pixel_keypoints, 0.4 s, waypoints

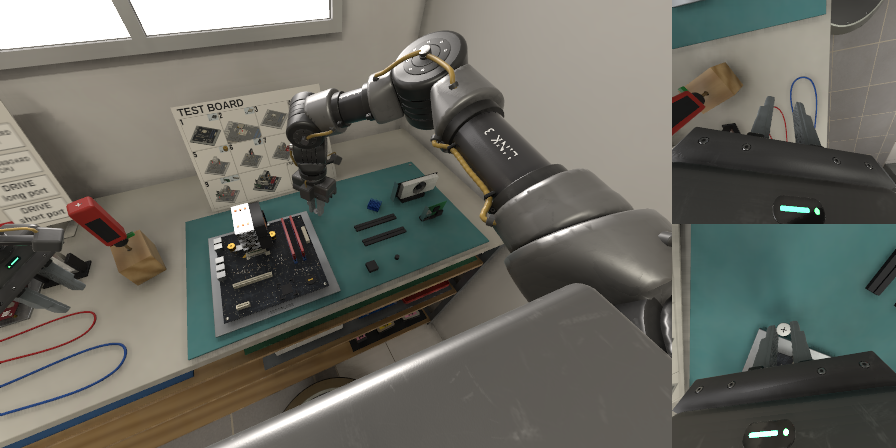R -58 -43 718, 0 63 77, 86 39 -32, 19. L -443 117 399, 1 64 77, -2 77 -64, 27. Base. Head -20 51. Camera 571, 0 -63 -77

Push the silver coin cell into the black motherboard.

R473459342470509357482510371 L151547500 B500500500 E501500
